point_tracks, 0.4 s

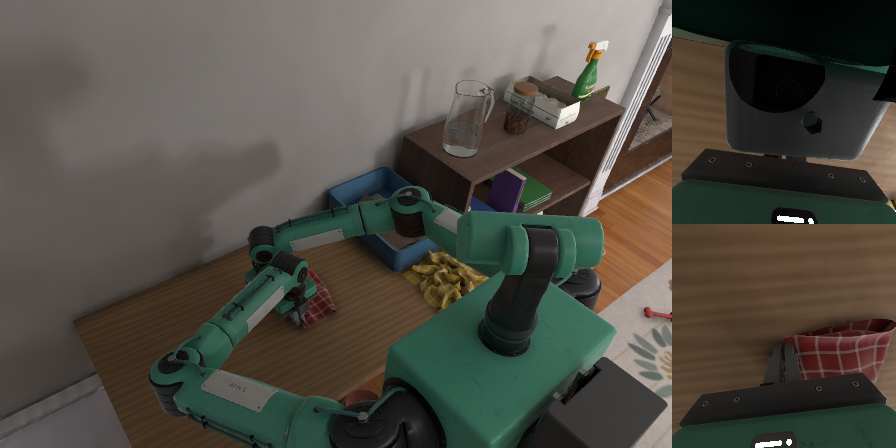R -176 199 1495, 1 72 70, 78 -44 44, 4. L -98 249 1440, 7 69 72, 78 -48 39, 6. Base. Camera 1158, 4 -75 -66
0: (265.9, 267.1, 1.411)
1: (266.5, 298.3, 1.490)
2: (273.9, 293.9, 1.500)
10: (291.9, 290.4, 1.354)
11: (301.5, 315.3, 1.445)
12: (293.5, 320.7, 1.435)
base: (0.000, 0.000, 0.000)

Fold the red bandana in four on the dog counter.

0: (266.3, 267.9, 1.414)
1: (266.5, 299.2, 1.493)
2: (274.6, 294.3, 1.504)
10: (292.3, 291.0, 1.356)
11: (300.7, 316.6, 1.446)
12: (294.5, 320.8, 1.438)
